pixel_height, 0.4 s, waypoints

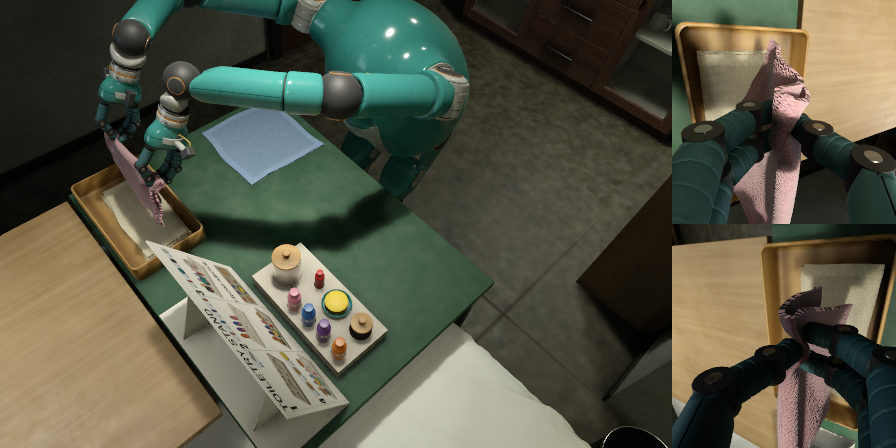R -472 847 838, -36 87 -33, 65 49 59, 0, tips 0 5 142, 12 20 146, -12 18 145. L -347 844 707, -36 87 -33, -65 -49 -58, 0, tips 0 11 146, 12 -5 147, -12 -5 148. Base. Camera 1057, 4 81 58, 100 -5 0

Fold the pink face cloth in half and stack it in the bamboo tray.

R136131210511499484500t500514491i500486495m500489496 L179173221512500487500t500476487i500517491m500521489 B500501500
